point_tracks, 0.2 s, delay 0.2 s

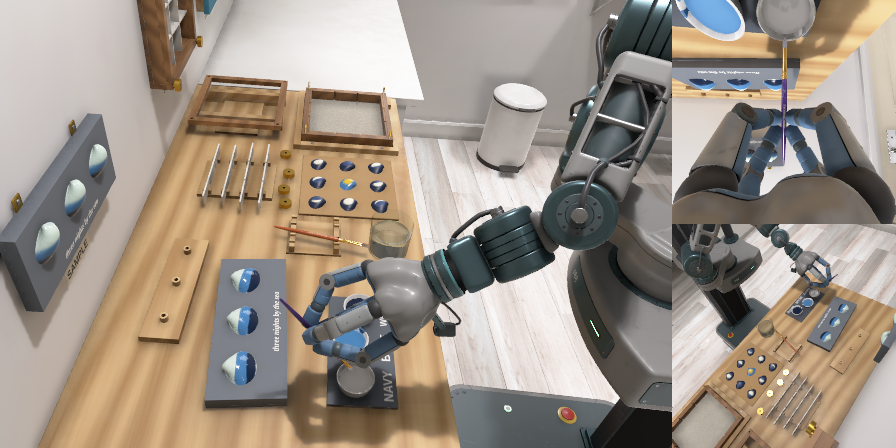R -21 137 682, -85 44 29, -31 2 -95, 12, tips 0 -15 157, 15 0 157, 0 15 157, -16 0 156. Base. Camera 670, 8 -76 -64
0: (402.1, 293.2, 0.647)
1: (322.6, 328.2, 0.697)
2: (314.2, 333.6, 0.667)
3: (0.000, -0.015, 0.157)
4: (0.015, 0.000, 0.157)
5: (0.000, 0.015, 0.157)
6: (-0.016, 0.000, 0.156)
base: (0.000, 0.000, 0.000)

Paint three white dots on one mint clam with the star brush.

0: (328.5, 285.9, 0.639)
1: (251.4, 322.9, 0.684)
2: (244.0, 326.2, 0.665)
3: (0.000, -0.011, 0.155)
4: (0.009, -0.001, 0.154)
5: (0.000, 0.010, 0.154)
6: (-0.011, -0.001, 0.154)
